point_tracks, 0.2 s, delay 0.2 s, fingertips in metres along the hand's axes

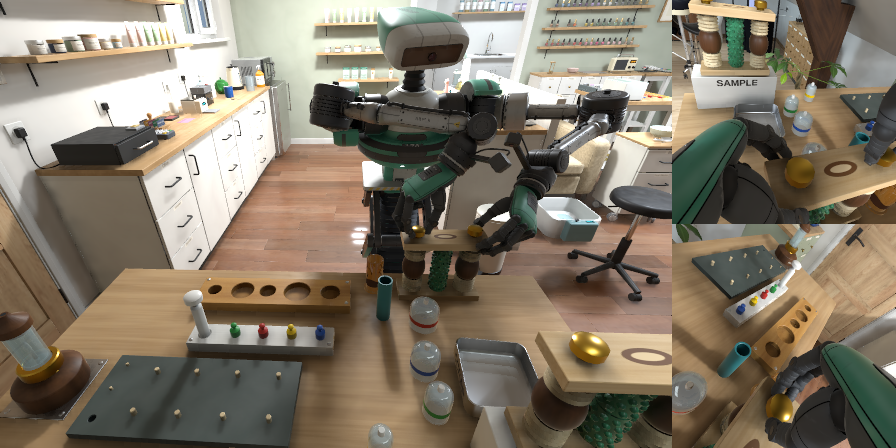R 168 12 672, 1 86 51, -99 8 -11, 21, tips 15 26 124, 24 61 125, 5 64 125, -10 42 56, -22 42 51. L 297 29 677, -69 61 40, 5 -51 86, 52, tips 15 -12 125, 24 -79 125, 6 -79 125, -10 -43 56, -22 -42 51. Base. Camera 530, -2 -86 -51
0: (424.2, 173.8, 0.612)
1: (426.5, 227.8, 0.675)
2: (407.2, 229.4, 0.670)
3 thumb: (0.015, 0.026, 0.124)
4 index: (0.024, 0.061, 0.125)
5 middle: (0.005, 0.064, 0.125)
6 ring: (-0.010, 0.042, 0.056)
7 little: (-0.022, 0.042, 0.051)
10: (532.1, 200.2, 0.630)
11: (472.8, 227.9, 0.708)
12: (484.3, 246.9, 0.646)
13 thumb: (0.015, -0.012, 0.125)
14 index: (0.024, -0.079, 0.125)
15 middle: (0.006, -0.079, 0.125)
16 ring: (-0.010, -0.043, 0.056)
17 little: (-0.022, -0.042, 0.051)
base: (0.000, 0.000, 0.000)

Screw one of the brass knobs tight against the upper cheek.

0: (424.3, 174.4, 0.613)
1: (428.0, 227.7, 0.677)
2: (407.7, 230.0, 0.671)
3 thumb: (0.015, 0.025, 0.124)
4 index: (0.024, 0.062, 0.125)
5 middle: (0.005, 0.065, 0.125)
7 little: (-0.022, 0.041, 0.052)
10: (532.2, 200.2, 0.630)
11: (474.0, 229.6, 0.702)
12: (483.1, 244.7, 0.653)
13 thumb: (0.017, -0.042, 0.119)
14 index: (0.023, -0.064, 0.122)
15 middle: (0.005, -0.065, 0.122)
16 ring: (-0.010, -0.044, 0.056)
